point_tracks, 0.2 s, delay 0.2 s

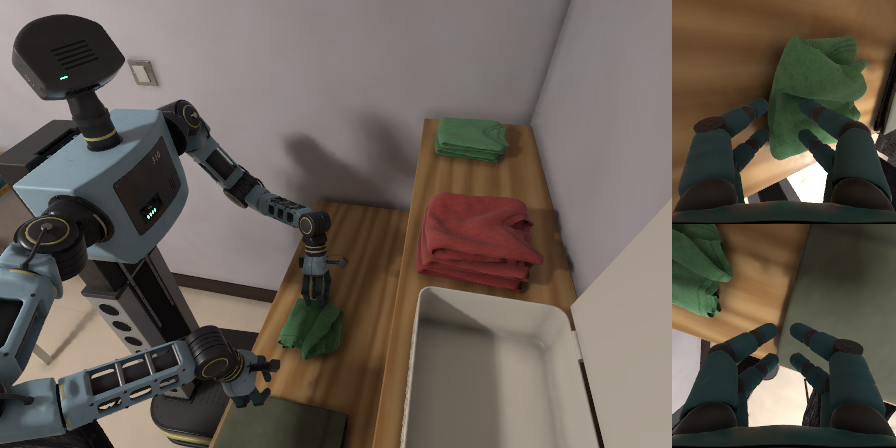R -168 350 815, 23 59 77, 5 79 -62, 12, tips 19 -14 131, 19 14 131, -19 14 131, -19 -14 131. L -53 212 1073, 2 97 24, -27 24 -93, 30, tips 19 23 132, 19 -23 131, -19 -24 132, -19 24 132. Base. Camera 921, -5 -74 -67
0: (233.1, 368.3, 0.723)
1: (258.1, 377.0, 0.825)
2: (257.0, 392.3, 0.805)
3: (0.019, -0.014, 0.131)
4: (0.019, 0.014, 0.131)
5: (-0.019, 0.014, 0.131)
6: (-0.019, -0.014, 0.131)
10: (315.0, 257.4, 1.044)
11: (313.7, 301.1, 1.049)
12: (319.2, 293.8, 1.096)
13: (0.019, 0.023, 0.132)
14: (0.019, -0.023, 0.131)
15: (-0.019, -0.024, 0.132)
16: (-0.019, 0.024, 0.132)
base: (0.000, 0.000, 0.000)

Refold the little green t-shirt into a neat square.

0: (233.1, 368.4, 0.722)
1: (258.0, 377.2, 0.825)
2: (256.9, 392.3, 0.805)
10: (312.0, 250.9, 1.014)
11: (312.7, 294.9, 1.029)
12: (317.9, 287.2, 1.071)
13: (0.019, 0.021, 0.131)
14: (0.019, -0.021, 0.131)
15: (-0.019, -0.022, 0.131)
16: (-0.019, 0.022, 0.131)
base: (0.000, 0.000, 0.001)
